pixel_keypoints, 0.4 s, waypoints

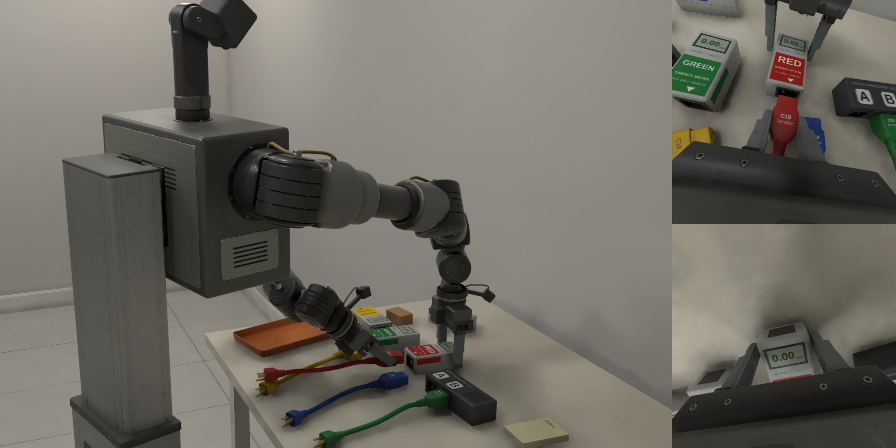R 258 290 1894, -1 97 26, 33 25 -91, 70. L 109 291 1833, 71 57 41, 33 25 -91, 33. Base. Camera 809, 0 -96 -26

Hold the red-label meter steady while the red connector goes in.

R614615500605680496619698505 L511664503552708512549702495 B500500500
